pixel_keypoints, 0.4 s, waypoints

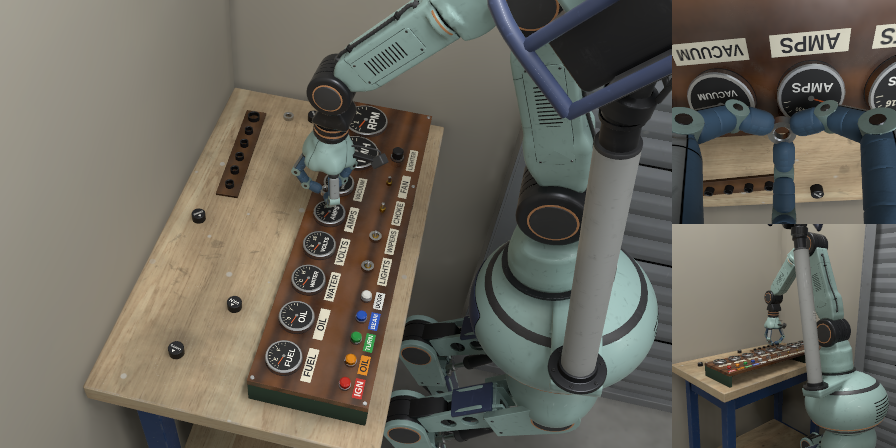R -18 -55 1367, -6 65 75, -74 48 -48, 16, tips 0 -17 132, 13 7 132, -14 8 132. Camera 1084, 5 -65 -75

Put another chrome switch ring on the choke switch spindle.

R547384493544452490536460496t500507495i488494492m512493492
